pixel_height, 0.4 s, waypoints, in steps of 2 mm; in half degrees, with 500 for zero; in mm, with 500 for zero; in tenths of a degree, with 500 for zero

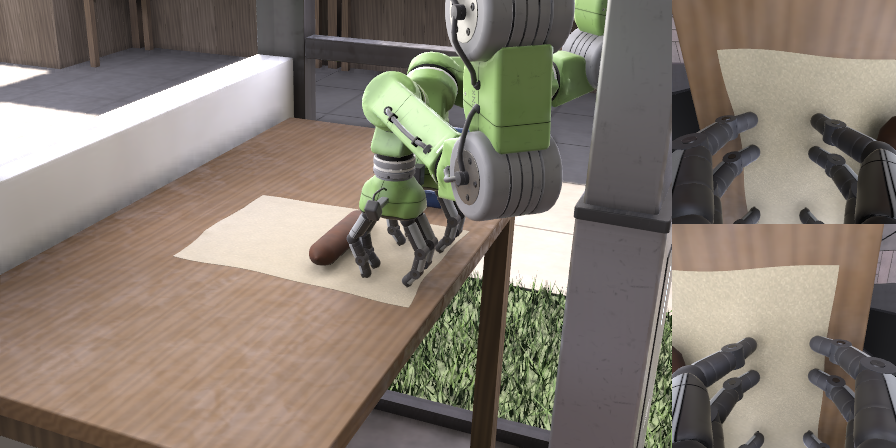R 145 571 1309, 0 100 0, 90 0 -44, 49, tips 18 -33 147, 18 32 146, -18 32 146, -18 -33 147. L 84 571 1190, 0 100 0, -90 0 44, 49, tips 18 33 147, 18 -33 146, -18 -32 146, -18 34 146. Base. Camera 1406, 0 39 92, 100 0 0

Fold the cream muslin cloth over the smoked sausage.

R423236417500500500493t500504499i500495499m500495499r500505499 L389268417500500500493t500496500i500504500m500504500r500495500 B500500500
